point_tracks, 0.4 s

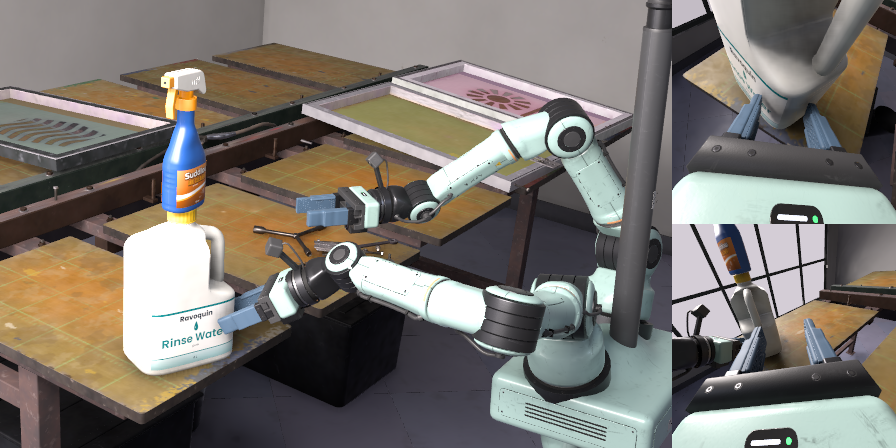R -51 -22 1817, -94 9 -33, -34 -38 86, 54. L -174 154 1685, -88 38 29, 15 -36 92, 60. Camera 868, 8 -92 -37
0: (368.3, 205.4, 1.857)
1: (313.6, 218.4, 1.785)
2: (300.8, 203.4, 1.849)
10: (293.4, 288.7, 1.650)
11: (237.4, 303.8, 1.721)
12: (225.9, 324.8, 1.648)

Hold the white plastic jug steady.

0: (368.0, 205.4, 1.857)
1: (313.3, 218.5, 1.785)
2: (300.5, 203.4, 1.849)
10: (284.7, 288.4, 1.649)
11: (228.7, 303.5, 1.720)
12: (216.9, 324.0, 1.647)
